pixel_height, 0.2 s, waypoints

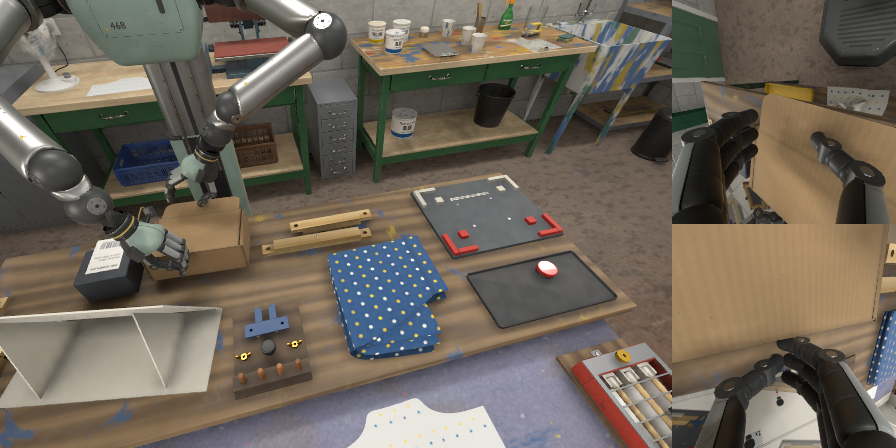R -389 626 493, 41 91 9, 89 -42 20, 0, tips 0 -9 145, 23 2 146, 0 6 147, -23 2 146. L -434 597 712, -56 82 -13, 80 57 17, 60, tips 0 40 145, 23 -38 147, 0 -37 147, -23 -38 147. Base. Camera 717, -1 71 71, 100 1 0

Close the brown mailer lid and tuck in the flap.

R179265091t500502499i500500500m500497499r500500500 L186197119500500500499t500499500m500500500r500500500 B500500500
